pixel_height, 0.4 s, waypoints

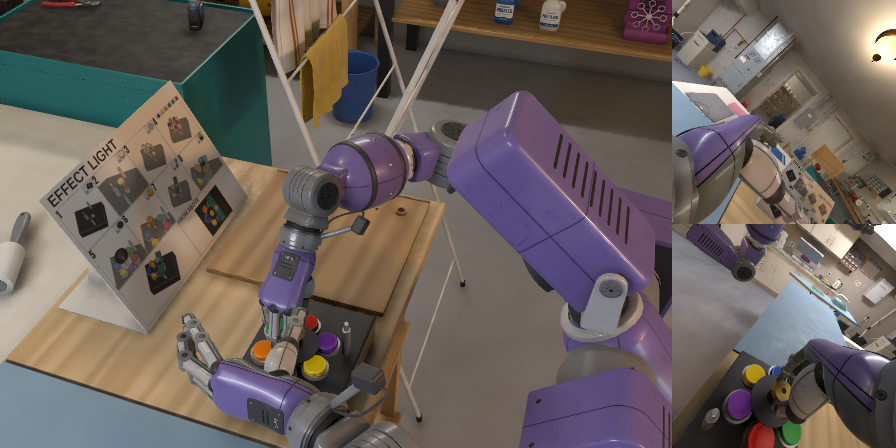R -70 852 762, 1 100 0, -44 0 -90, 23, tips 15 28 124, 23 66 125, 6 66 124, -10 40 63. L -102 582 533, -16 8 98, 99 4 15, 96, tips 15 12 123, 21 -106 124, 4 -106 125, -13 -107 122. Base. Camera 986, 0 64 77, 100 1 0

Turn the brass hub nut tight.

R293330134501587500484t501515496i500493499m500492498r500501495 L244321404 B500500500
